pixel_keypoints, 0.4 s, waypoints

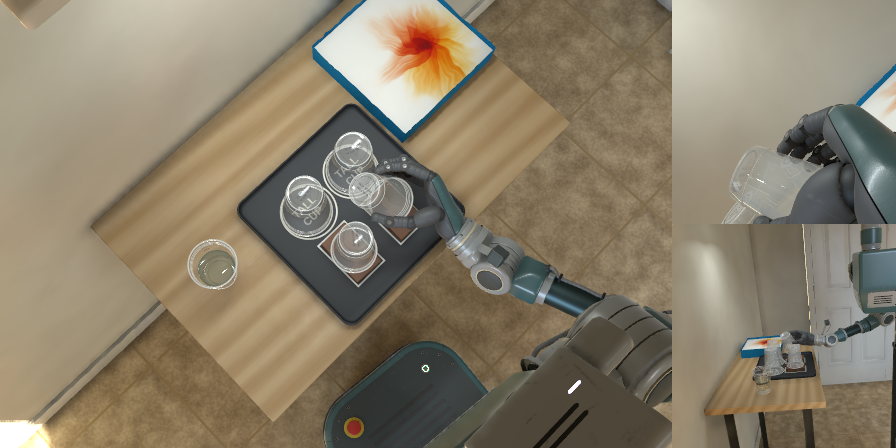R 70 -48 1133, -100 -5 -2, 5 -100 -1, 58, tips 15 9 124, 21 81 125, 4 83 125, -13 81 122, -28 85 109. Base. Camera 1224, 1 -23 -97

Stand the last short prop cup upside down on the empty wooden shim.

R617459517542486517543428523t500505500i500498500m500499500r500499500l500499500 B500500500
